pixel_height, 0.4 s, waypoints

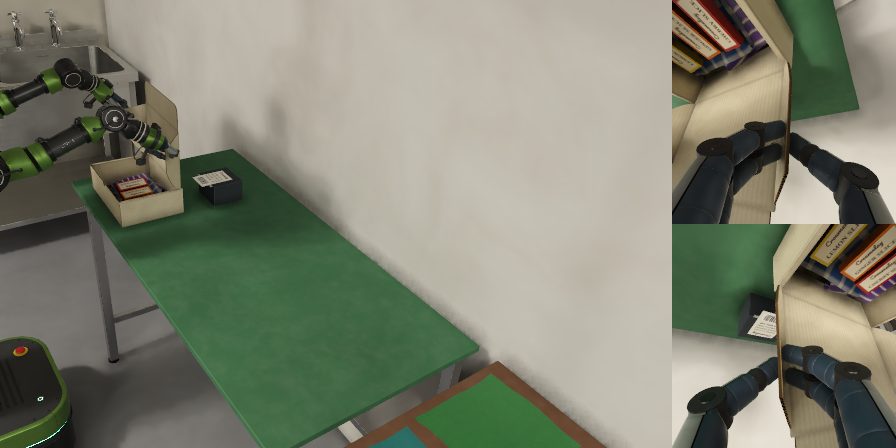R -445 838 1712, 23 71 66, -94 0 33, 0, tips 0 -8 144, 12 6 145, -12 6 146. L -648 837 1993, 70 71 1, -2 0 100, 0, tips 0 8 144, 12 -6 146, -12 -7 146. Base. Camera 1071, 4 52 85, 100 -9 0

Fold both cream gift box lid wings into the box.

R166153234500511500500t500518491i500487494m500486493 L128115234500489499501t500482490i500514493m500515493 B500500500
